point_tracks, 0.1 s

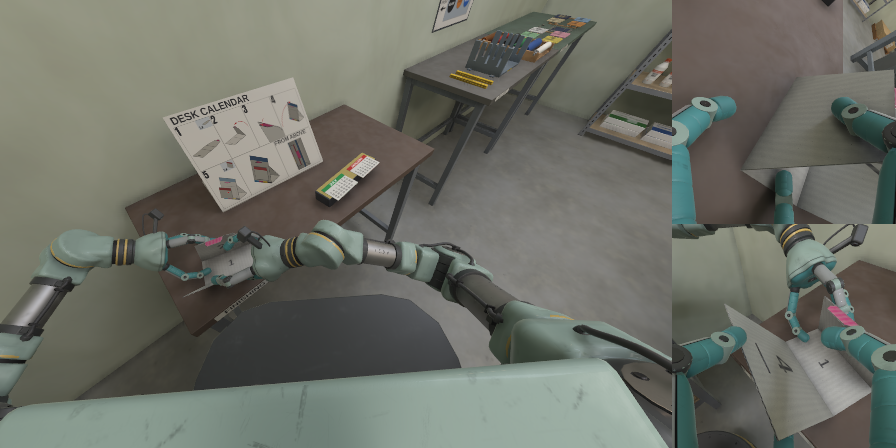R -232 95 505, -91 23 33, 22 -41 89, 74, tips 0 -45 146, 38 22 146, -40 23 147. L -353 73 621, 74 6 67, 60 -50 -62, 92, tips 0 54 147, 47 -27 147, -47 -27 146. Base. Camera 584, 0 -60 -80
0: (275.4, 255.4, 0.465)
1: (216.5, 278.7, 0.463)
2: (243.0, 254.2, 0.547)
3: (0.000, -0.045, 0.146)
4: (0.038, 0.022, 0.146)
5: (-0.040, 0.023, 0.147)
10: (149.4, 250.6, 0.541)
11: (211.3, 240.3, 0.586)
12: (201.1, 257.9, 0.656)
13: (0.000, 0.054, 0.147)
14: (0.047, -0.027, 0.147)
15: (-0.047, -0.027, 0.146)
base: (0.000, 0.000, 0.000)

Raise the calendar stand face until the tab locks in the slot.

0: (262.2, 241.8, 0.468)
1: (203.7, 264.6, 0.467)
2: (231.7, 242.6, 0.549)
4: (0.039, 0.023, 0.146)
5: (-0.038, 0.022, 0.147)
10: (150.5, 252.0, 0.545)
11: (212.5, 240.9, 0.587)
12: (200.9, 259.3, 0.664)
13: (0.000, 0.053, 0.146)
15: (-0.052, -0.049, 0.144)
